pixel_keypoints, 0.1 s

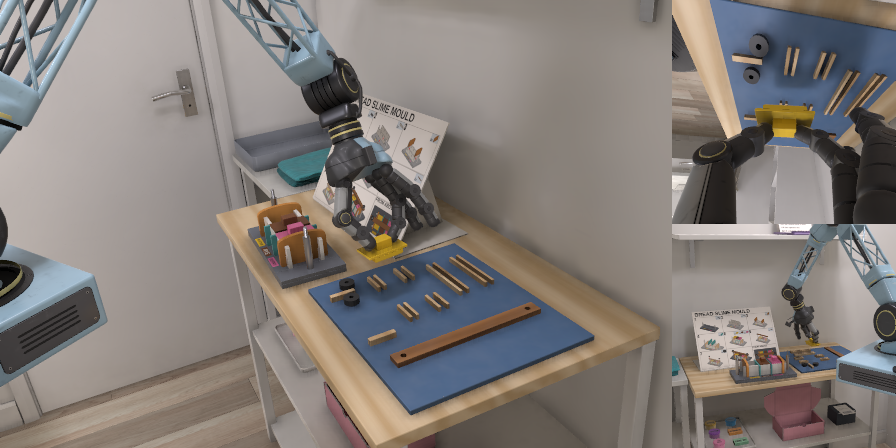R 78 19 1121, 32 95 2, 87 -30 39, 25, tips 0 -25 175, 30 95 176, 0 23 177, -30 95 176. Camera 633, -11 -90 -42

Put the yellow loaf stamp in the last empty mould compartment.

R502403535516499538530491532t500525490i500500500m500464482r500500500
